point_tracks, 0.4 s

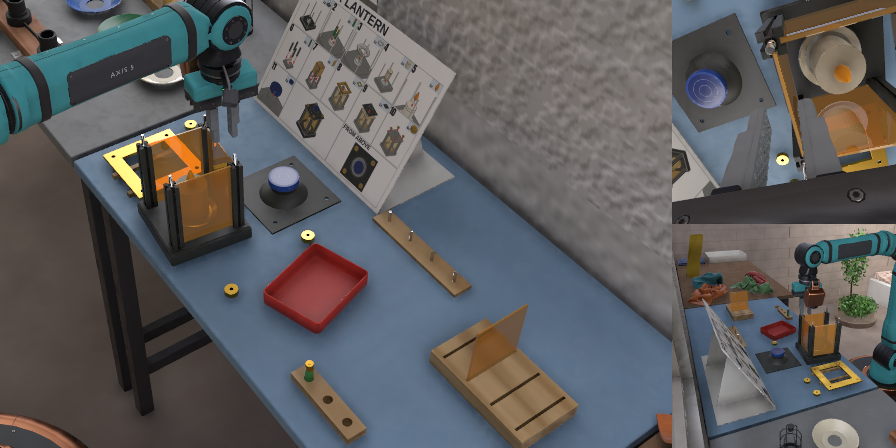R -190 -156 1681, -4 71 70, -88 31 -36, 22. Base. Camera 2105, 4 -71 -70
0: (219.5, 72.2, 1.597)
1: (234.0, 127.0, 1.689)
2: (211.2, 133.8, 1.674)
base: (0.000, 0.000, 0.000)

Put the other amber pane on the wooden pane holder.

0: (215.2, 73.1, 1.609)
1: (229.1, 127.1, 1.701)
2: (206.7, 134.3, 1.685)
